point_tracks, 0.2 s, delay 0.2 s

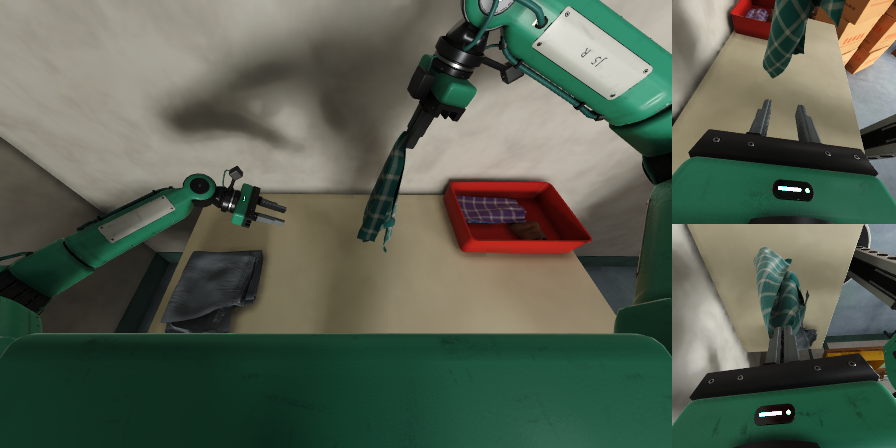R 142 -161 436, -24 59 77, 14 81 -57, 2. L -160 -24 659, 87 28 41, 1 81 -58, 36. Base. Head 0 54. Camera 816, 0 -58 -82
0: (448.2, 69.4, 0.343)
1: (407.2, 135.5, 0.442)
2: (410.9, 142.4, 0.430)
10: (236.3, 201.3, 0.610)
11: (278.3, 222.5, 0.642)
12: (280.9, 207.1, 0.675)
base: (0.000, 0.000, 0.000)
head: (0.001, 0.951)

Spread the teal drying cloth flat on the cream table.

0: (448.4, 69.4, 0.343)
1: (407.3, 135.5, 0.442)
2: (410.9, 142.3, 0.430)
10: (236.2, 201.3, 0.610)
11: (278.3, 222.5, 0.642)
12: (280.9, 207.1, 0.675)
head: (-0.002, 0.952)
